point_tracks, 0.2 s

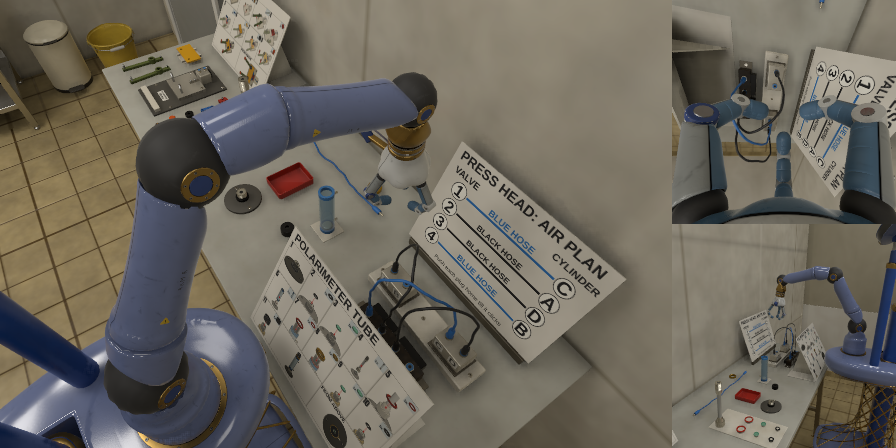R 125 -48 826, 8 51 86, 97 -23 5, 38, tips 0 -27 133, 23 14 132, -24 13 133. Base. Camera 982, 0 -59 -81
0: (403.9, 158.0, 0.723)
1: (385.5, 201.4, 0.824)
2: (414.6, 194.4, 0.827)
3: (0.000, -0.027, 0.133)
4: (0.023, 0.014, 0.132)
5: (-0.024, 0.013, 0.133)
base: (0.000, 0.000, 0.000)

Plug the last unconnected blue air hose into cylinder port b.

0: (399.2, 156.8, 0.756)
1: (384.5, 201.5, 0.854)
2: (408.5, 187.4, 0.865)
4: (0.024, 0.014, 0.133)
